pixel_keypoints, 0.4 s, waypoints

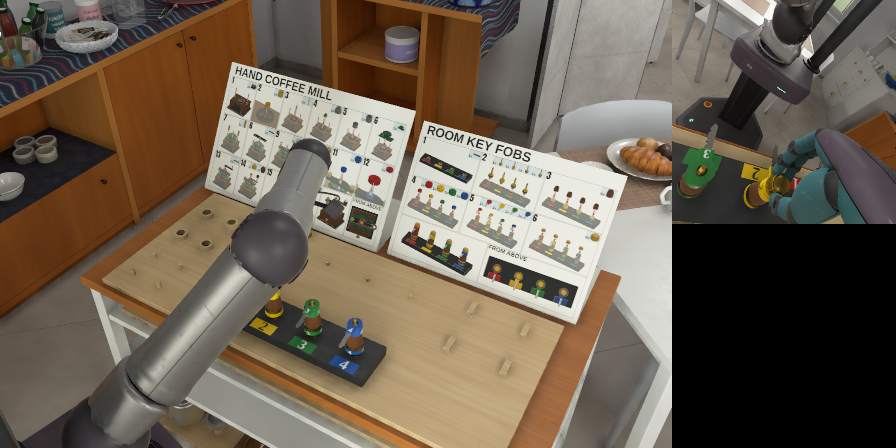R -120 104 1232, 2 79 61, -76 41 -51, 17, tips 14 30 124, 24 61 125, 7 63 125, -10 43 56, -22 42 51. Base. Camera 1783, -1 -79 -61

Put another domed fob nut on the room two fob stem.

R431506500441584490430581510t504519494i498490497m499492497r500500500l501499500 B500500500
